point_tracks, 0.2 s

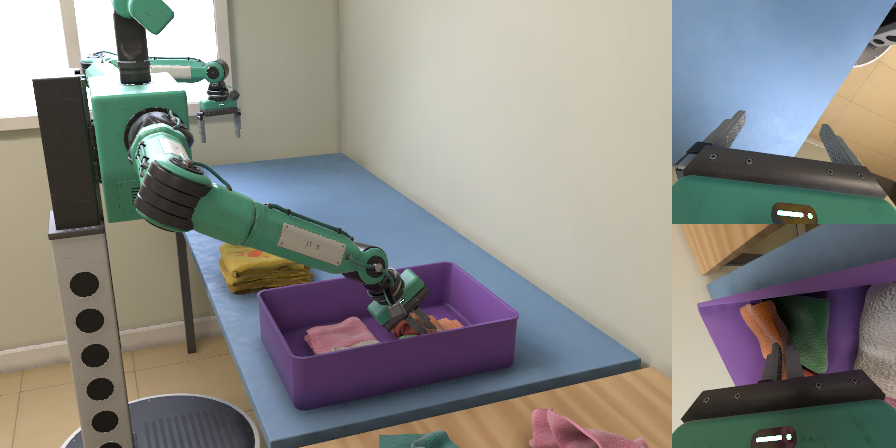R 178 205 1378, 62 64 46, -72 70 -1, 8. L -373 -283 2280, 1 94 34, -84 20 -51, 110. Base. Camera 740, -2 -94 -34
0: (390.4, 291.3, 1.324)
1: (431.2, 323.1, 1.378)
2: (421.1, 332.9, 1.378)
10: (217.0, 98.2, 2.239)
11: (200.9, 138.1, 2.247)
12: (237.8, 132.7, 2.313)
base: (0.000, 0.000, 0.000)

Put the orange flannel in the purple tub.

0: (386.7, 297.1, 1.325)
1: (426.8, 329.3, 1.380)
2: (417.6, 338.1, 1.380)
10: (217.0, 98.2, 2.239)
11: (200.9, 138.1, 2.247)
12: (237.9, 132.7, 2.313)
